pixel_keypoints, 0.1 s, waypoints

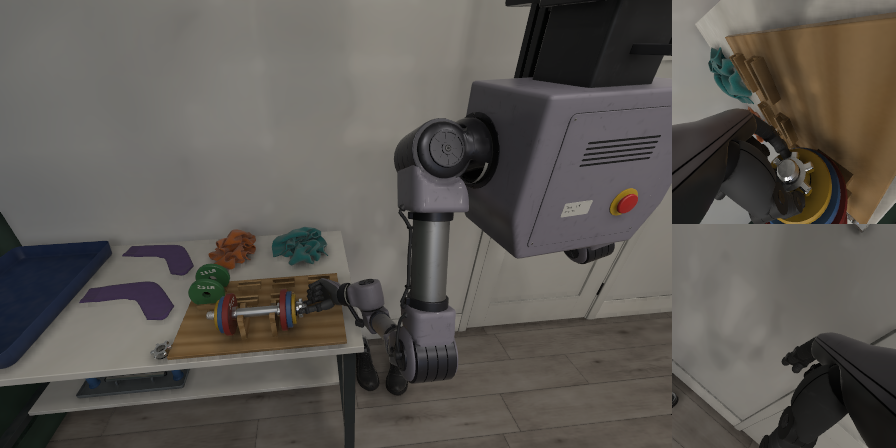R 634 -45 1275, 2 86 51, -22 -49 84, 96, tips 15 -12 123, 26 105 124, 5 106 125, -16 106 122, -40 102 103. L -102 249 959, -94 32 -6, 12 17 -98, 24, tips 16 -19 124, 23 -72 125, 5 -45 63, -12 -43 55, -28 -40 51. Base. Camera 1590, -2 -86 -51

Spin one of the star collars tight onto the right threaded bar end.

R662441500 L506601501469627496468615505t500503500i500497500m500500500r500500500l500501500 B500500500
